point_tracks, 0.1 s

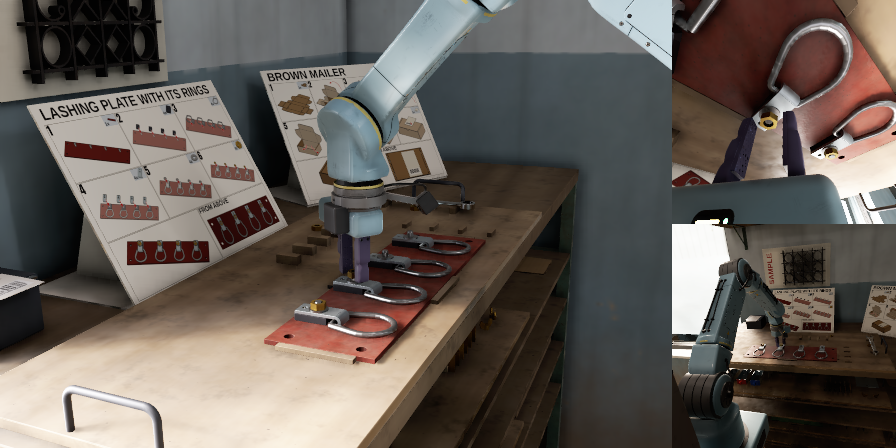R 31 61 976, 2 96 27, 46 23 -86, 32. Base. Camera 1187, -2 -96 -26
0: (357.6, 180.0, 0.944)
1: (349.2, 264.7, 0.999)
2: (368.6, 276.0, 0.954)
base: (0.000, 0.000, 0.000)

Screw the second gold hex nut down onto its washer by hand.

0: (362.4, 178.3, 0.949)
1: (346.7, 264.8, 0.995)
2: (380.1, 271.6, 0.966)
